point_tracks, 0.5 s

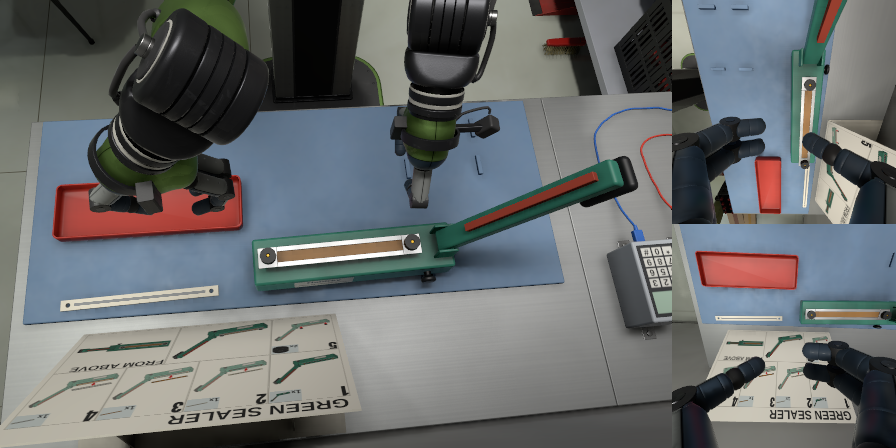R -179 -20 574, -6 32 95, 97 -19 12, 36, tips 0 -27 129, 12 26 130, -12 26 130. L 100 -74 707, -6 31 95, 1 95 -31, 35, tips 0 27 130, 12 -26 131, -12 -26 131. Base. Camera 1756, 6 -32 -95
0: (143.2, 158.1, 0.460)
1: (149.4, 209.4, 0.571)
2: (200.0, 200.4, 0.577)
3: (0.000, -0.027, 0.129)
4: (0.012, 0.026, 0.130)
5: (-0.012, 0.026, 0.130)
10: (427.6, 126.6, 0.593)
11: (408.4, 188.0, 0.698)
12: (406.3, 151.1, 0.715)
13: (0.000, 0.027, 0.130)
14: (0.012, -0.026, 0.131)
15: (-0.012, -0.026, 0.131)
base: (0.000, 0.000, 0.000)

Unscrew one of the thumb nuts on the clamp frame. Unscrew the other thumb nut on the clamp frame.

0: (156.6, 175.8, 0.502)
1: (159.8, 220.5, 0.612)
2: (207.2, 211.9, 0.619)
10: (419.3, 142.7, 0.635)
11: (402.5, 198.5, 0.739)
12: (400.6, 163.2, 0.757)
